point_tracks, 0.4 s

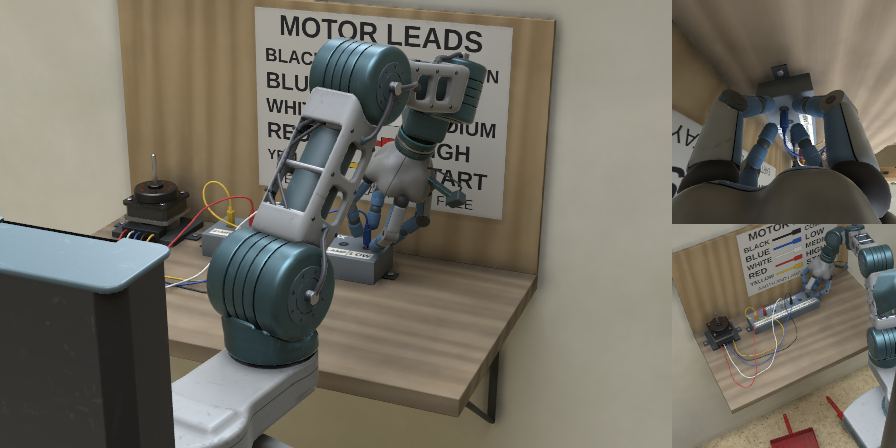R 61 11 1731, -32 76 56, -94 -20 -26, 37, tips 0 -29 158, 28 0 158, 0 27 157, -26 0 157. Camera 719, 0 -93 -37
0: (402.2, 168.9, 1.664)
1: (391.6, 233.9, 1.739)
2: (357.4, 226.5, 1.724)
3: (0.000, -0.029, 0.158)
4: (0.028, 0.000, 0.158)
5: (0.000, 0.027, 0.157)
6: (-0.026, 0.000, 0.157)

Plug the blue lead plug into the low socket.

0: (379.9, 156.9, 1.683)
1: (386.4, 228.7, 1.740)
2: (354.1, 227.4, 1.731)
3: (0.000, -0.026, 0.157)
4: (0.027, 0.000, 0.157)
5: (0.000, 0.025, 0.157)
6: (-0.025, 0.000, 0.158)
